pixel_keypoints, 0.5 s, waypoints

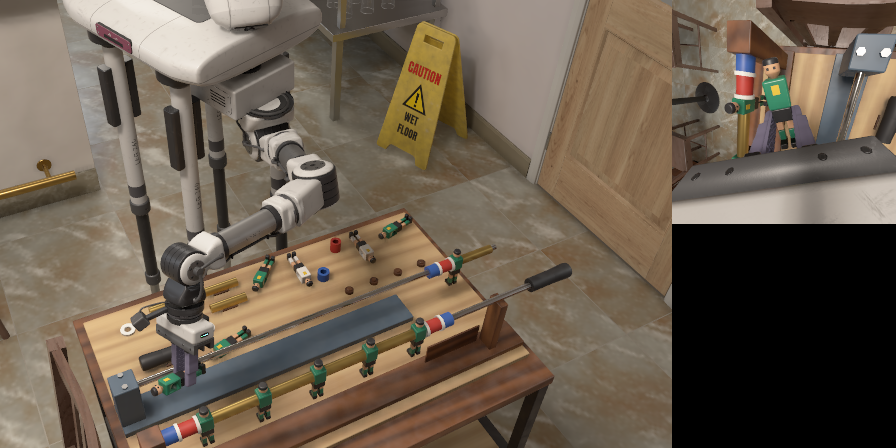R -280 281 1380, -7 94 33, -74 -27 61, 23. Base. Camera 1371, 4 -73 -68

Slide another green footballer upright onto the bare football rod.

R411529526415626484406627472
